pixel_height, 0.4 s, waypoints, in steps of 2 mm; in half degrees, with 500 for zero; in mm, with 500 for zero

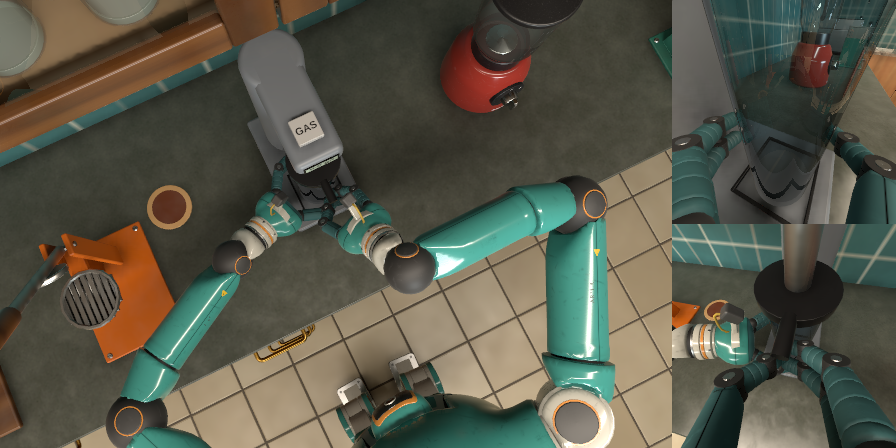R -6 947 176, -47 70 54, 75 0 66, 0, tips 0 -5 145, 12 4 146, -12 4 146. L -35 1052 245, 62 30 72, 76 0 -65, 93, tips 0 55 146, 12 -55 147, -12 -55 147. Camera 2043, 0 99 14, 100 0 0

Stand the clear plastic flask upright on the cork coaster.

R331200549500500500501t500501499i500499500m500499500 L316175496500500500471t500490500i500520500m500520500
